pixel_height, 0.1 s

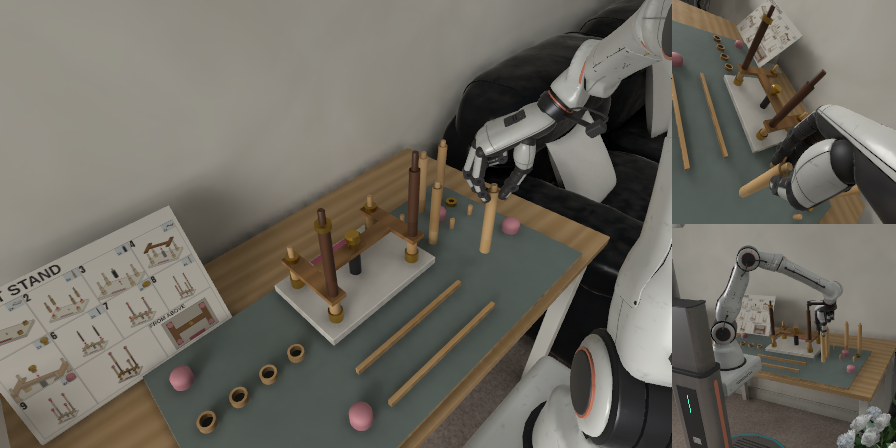R 293 554 722, 0 100 2, -98 0 19, 14, tips 21 48 176, 34 83 178, 9 84 178, -14 61 79, -31 60 72. Base. Camera 781, -6 65 76, 100 9 0

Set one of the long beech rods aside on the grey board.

R493194219499499500486t500514496i498494498m500492497r499500500l501500500 B500500500
